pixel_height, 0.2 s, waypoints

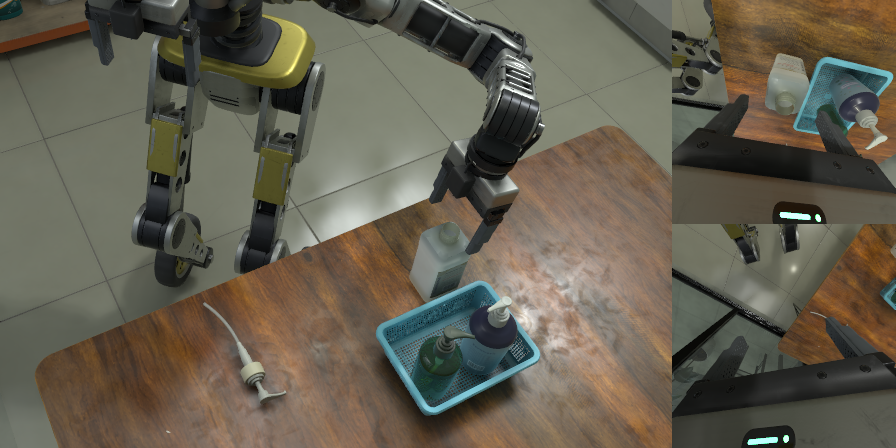R -195 658 744, 0 100 0, 96 0 -27, 110. L 248 866 671, -16 98 -8, 45 0 -89, 94. Camera 1042, 6 80 60, 100 -8 0

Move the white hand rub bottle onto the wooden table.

R148063384 L457224159485500528500
